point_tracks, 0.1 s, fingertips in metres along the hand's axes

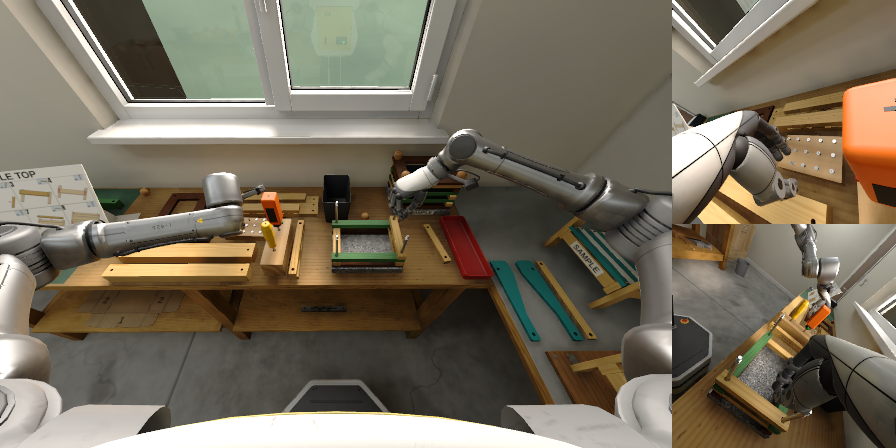R 199 -29 668, 0 66 75, -100 5 -4, 0, tips 17 43 134, 25 55 136, 7 55 136, -11 58 131. L -317 -10 733, 0 66 75, 63 58 -51, 35, tips 14 -25 134, 25 -76 135, 7 -76 135, -11 -77 132. Base. Head 0 49. Camera 668, 0 -66 -75
0: (412.1, 180.9, 0.578)
1: (405.1, 213.0, 0.669)
2: (398.5, 213.3, 0.668)
3 thumb: (0.017, 0.043, 0.134)
4 index: (0.025, 0.055, 0.136)
5 middle: (0.007, 0.055, 0.136)
6 ring: (-0.011, 0.058, 0.131)
10: (224.4, 191.8, 0.643)
11: (241.5, 224.7, 0.719)
12: (234.6, 215.1, 0.747)
13 thumb: (0.014, -0.025, 0.134)
14 index: (0.025, -0.076, 0.135)
15 middle: (0.007, -0.076, 0.135)
16 ring: (-0.011, -0.077, 0.132)
base: (0.000, 0.000, 0.000)
head: (0.000, 0.849)

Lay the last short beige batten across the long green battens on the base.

0: (411.0, 184.3, 0.586)
1: (404.3, 215.5, 0.677)
2: (397.7, 215.8, 0.676)
3 thumb: (0.018, 0.052, 0.132)
4 index: (0.024, 0.050, 0.134)
5 middle: (0.007, 0.052, 0.134)
6 ring: (-0.011, 0.056, 0.131)
10: (224.3, 191.8, 0.643)
11: (241.5, 224.7, 0.719)
12: (234.6, 215.2, 0.747)
13 thumb: (0.015, -0.025, 0.134)
16 ring: (-0.012, -0.078, 0.132)
